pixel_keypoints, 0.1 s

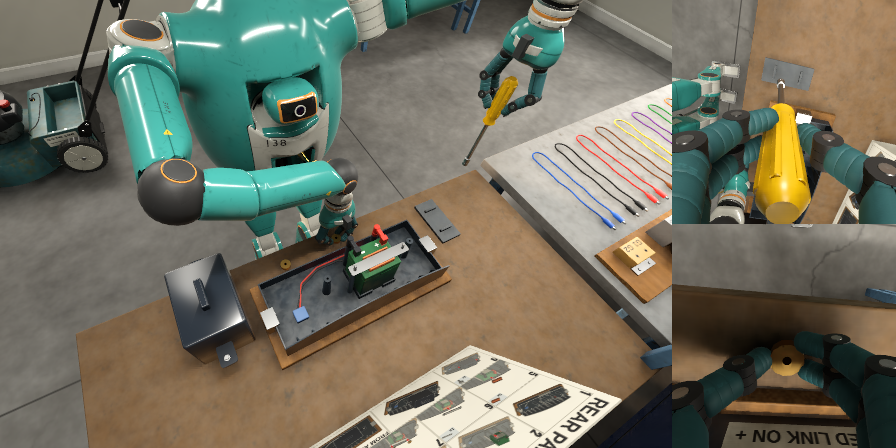R -1 34 849, -4 54 84, 81 -48 34, 15, tips 0 -16 145, 12 15 145, -12 17 146. L 308 -225 627, -6 55 83, 61 68 -40, 13, tips 0 16 145, 12 -12 145, -12 -16 146. Base. Camera 742, 6 -55 -83

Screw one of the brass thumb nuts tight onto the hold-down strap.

R500478500495522503502515497t500507497i500496499m500493497 L698223499666324504658315495t500479490i500510496m500520491 B500500500
